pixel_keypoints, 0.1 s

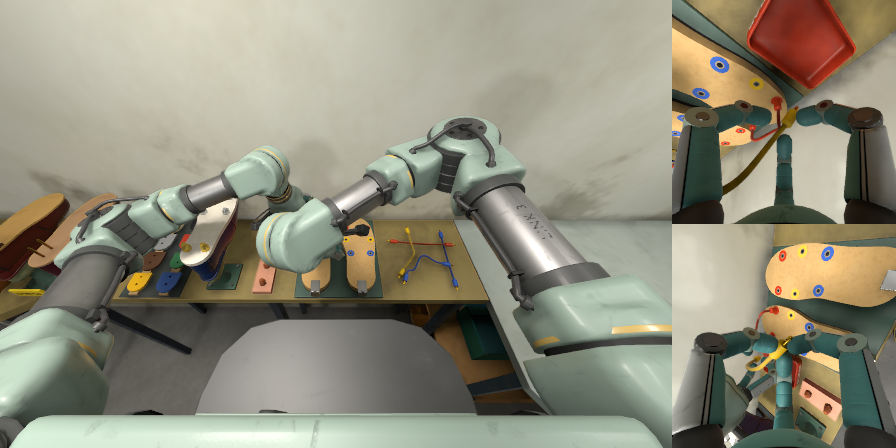R -19 27 540, 17 1 99, -36 93 5, 11, tips 0 -16 132, 11 6 132, -11 7 132. L -110 -14 647, 11 37 92, -96 -19 19, 30, tips 0 23 132, 20 -12 133, -20 -11 132. Base. Head 0 49. Camera 580, 0 -66 -75

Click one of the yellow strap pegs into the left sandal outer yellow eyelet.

R478519500492509501490521500t500506496i499496499m500496499 L448462508454490505467493508t500496500i496502500m504502500 B500500500
